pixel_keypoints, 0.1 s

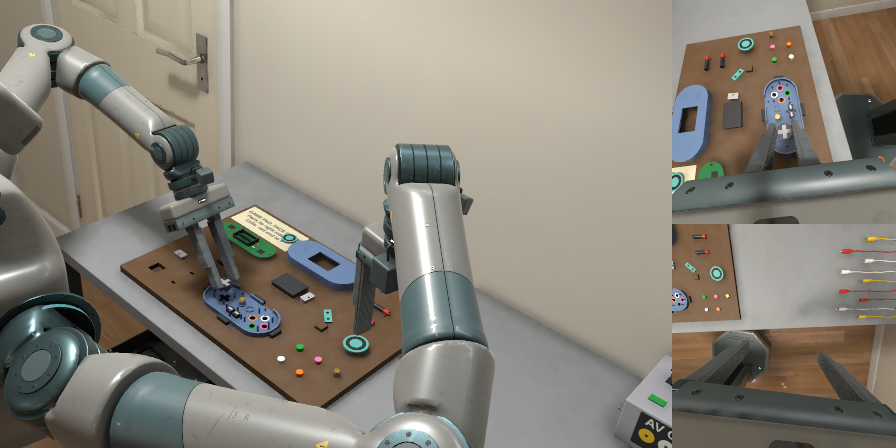R 76 166 991, -7 84 54, 58 47 -66, 128. L -208 102 1458, 33 93 16, -68 36 -64, 29. Base. Camera 945, 6 -84 -54

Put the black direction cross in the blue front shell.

R569580500 L366494501380589503398575500 B500500500
